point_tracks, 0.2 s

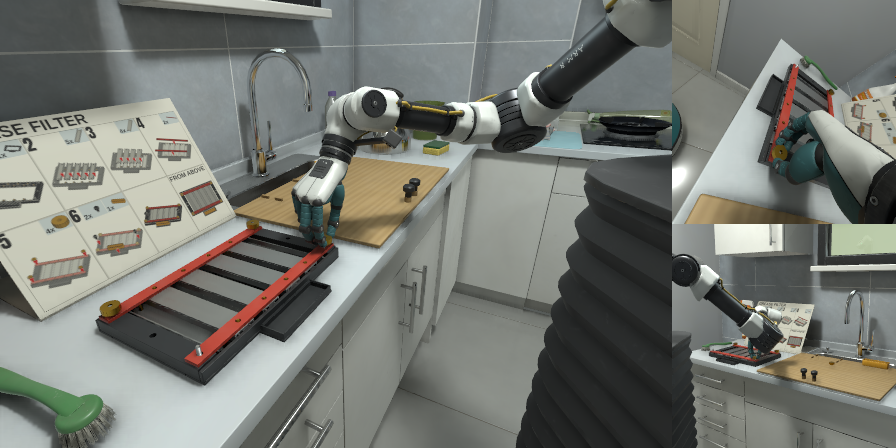R -20 21 687, 3 90 43, -60 36 -72, 17, tips 15 32 124, 24 65 126, 7 64 125, -10 41 64, -21 40 58. Base. Camera 359, -2 -90 -43
0: (321.4, 171.2, 0.636)
1: (330.5, 230.6, 0.700)
2: (317.8, 238.3, 0.673)
3: (0.015, 0.032, 0.124)
4: (0.024, 0.065, 0.126)
5: (0.007, 0.064, 0.125)
6: (-0.010, 0.041, 0.064)
7: (-0.021, 0.040, 0.058)
base: (0.000, 0.000, 0.000)

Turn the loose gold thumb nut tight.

0: (322.4, 170.8, 0.636)
1: (330.0, 232.7, 0.691)
2: (319.3, 235.4, 0.682)
3: (0.017, 0.048, 0.118)
4: (0.022, 0.053, 0.122)
5: (0.005, 0.054, 0.121)
6: (-0.010, 0.041, 0.061)
7: (-0.021, 0.040, 0.056)
